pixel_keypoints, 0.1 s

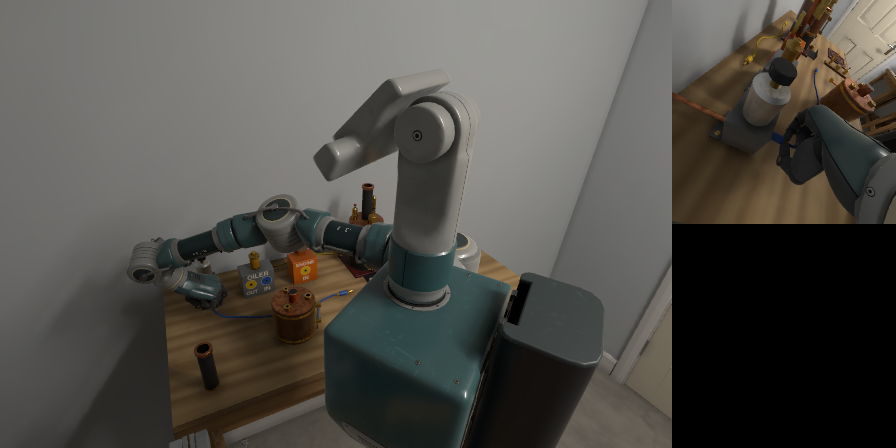R -333 217 968, -5 81 58, 93 -17 32, 0, tips 17 42 106, 18 60 108, 7 45 63, -10 42 56, -22 42 51. Base. Camera 701, 0 -87 -49

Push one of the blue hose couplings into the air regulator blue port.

R367571499370623500378620500t505524477i508468475m500500500r500500500l500500500 B500500500
